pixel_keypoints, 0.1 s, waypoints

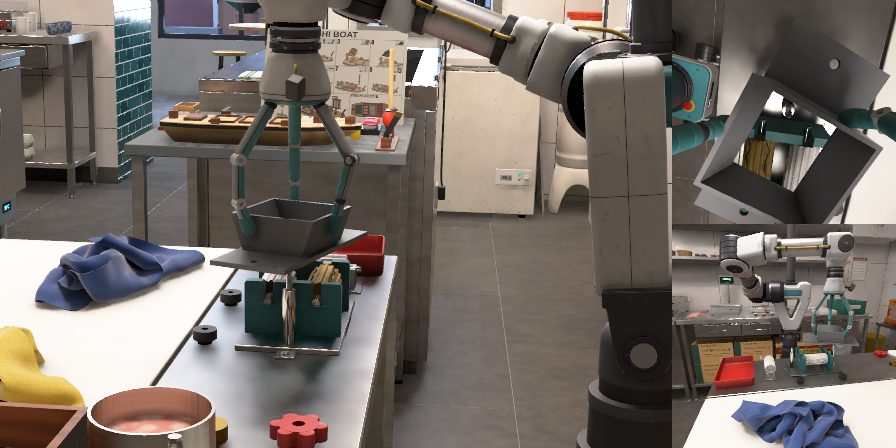R -51 -4 1348, -2 97 24, -89 -12 45, 102, tips 0 -52 199, 52 28 200, -53 29 200. Base. Camera 1309, 2 -97 -23

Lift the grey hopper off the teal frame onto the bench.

R446372437471543424421513451t500510499i473491498m526491498 B500500500
